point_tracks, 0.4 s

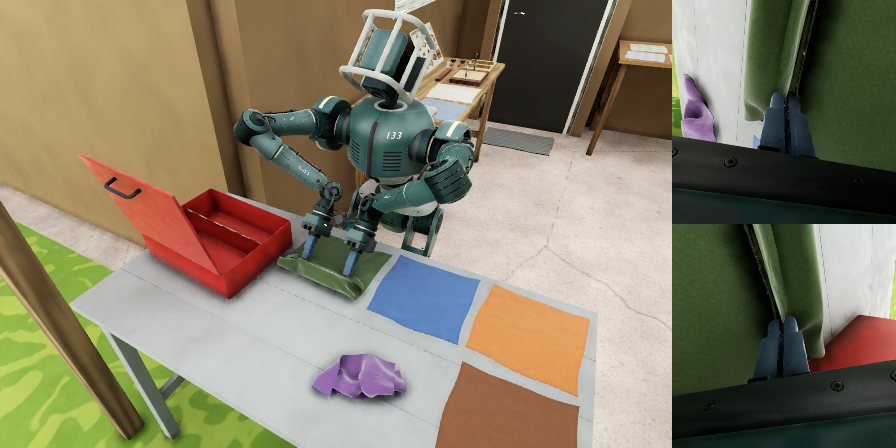R -90 95 1197, -36 93 -5, -39 -20 -90, 2. L 35 139 1137, -37 93 -4, 39 19 90, 2. Base. Camera 833, -2 -80 -60
0: (319.7, 217.6, 1.203)
1: (307.2, 254.6, 1.207)
2: (303.9, 253.7, 1.187)
10: (362.3, 232.6, 1.142)
11: (348.3, 271.2, 1.147)
12: (345.6, 270.6, 1.127)
base: (0.000, 0.000, 0.000)

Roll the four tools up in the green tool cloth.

0: (319.9, 217.9, 1.203)
1: (307.9, 254.9, 1.213)
2: (302.9, 253.6, 1.183)
10: (362.8, 232.7, 1.142)
11: (349.8, 271.6, 1.152)
12: (345.7, 270.7, 1.122)
